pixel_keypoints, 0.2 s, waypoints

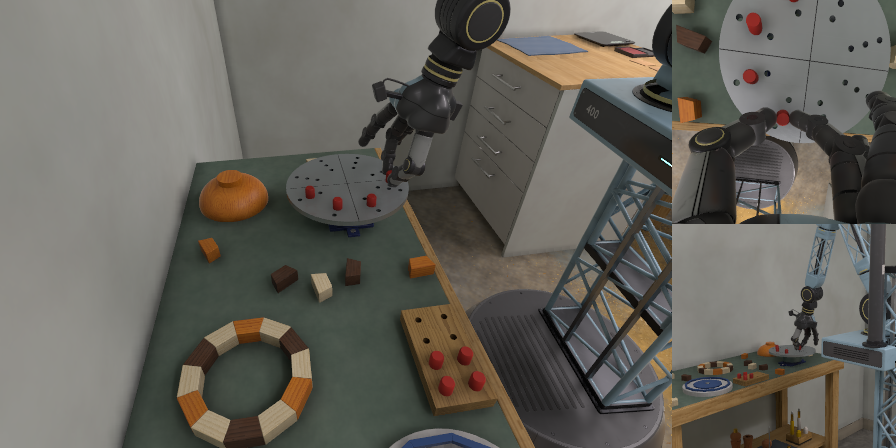R 107 -103 719, -32 73 60, -20 -68 71, 14, tips 0 -21 175, 30 100 174, 0 16 178, -30 99 174. Base. Camera 490, -1 -78 -63

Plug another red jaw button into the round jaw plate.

R584331499557422507553413493t500505498i500500500m500494498r500500500 B500500500
